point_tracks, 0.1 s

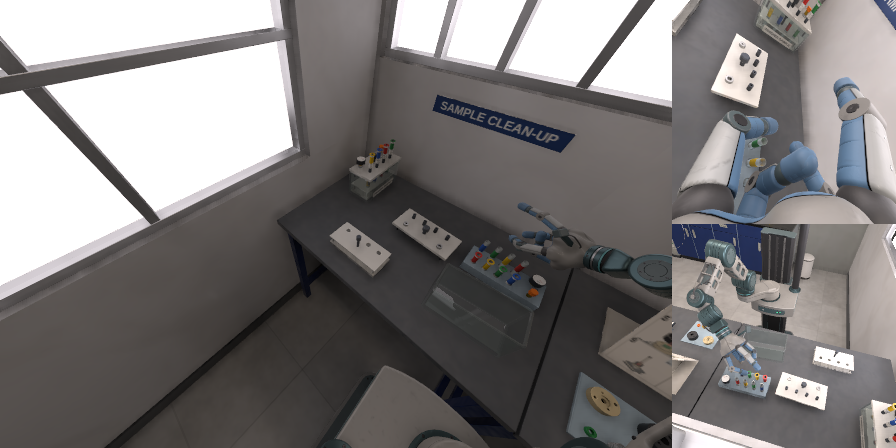R 556 39 669, -24 -23 94, 96 -22 19, 29, tips 0 -24 157, 94 0 158, 0 24 158, 24 0 98. Base. Camera 733, 0 -65 -76
0: (570.6, 249.9, 0.556)
1: (514.4, 238.1, 0.664)
2: (527.5, 234.3, 0.674)
3: (0.000, -0.024, 0.157)
4: (0.094, 0.000, 0.158)
5: (0.000, 0.024, 0.158)
6: (0.024, 0.000, 0.098)
base: (0.000, 0.000, 0.000)

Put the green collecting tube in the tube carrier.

0: (555.2, 254.4, 0.598)
1: (504.6, 242.3, 0.706)
2: (517.1, 238.6, 0.715)
4: (0.093, 0.000, 0.157)
5: (0.000, 0.025, 0.157)
6: (0.023, 0.000, 0.098)
